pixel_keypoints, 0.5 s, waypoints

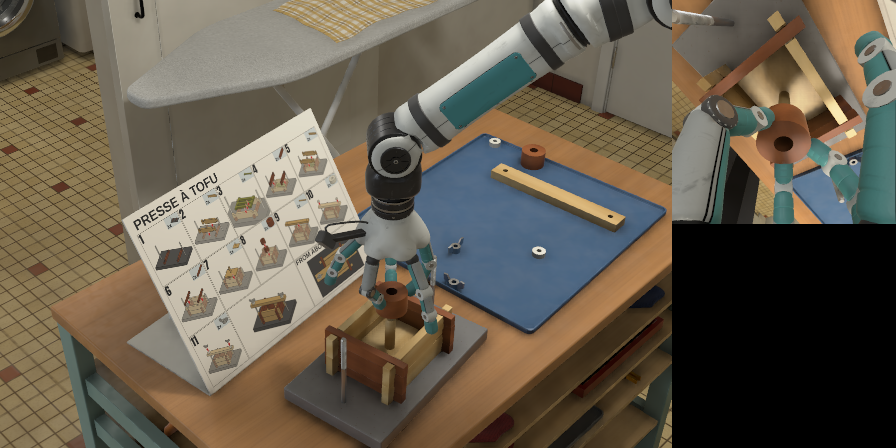R 81 99 1445, 2 81 59, 61 -48 63, 40, tips 0 -27 146, 90 -29 145, 16 23 146, -17 23 146, -89 -29 145. Base. Camera 1086, -1 -81 -59

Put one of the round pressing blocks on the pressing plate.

R555516507545623510562600504t500516492i499500500m490487493r510488493l500500500 B500500500
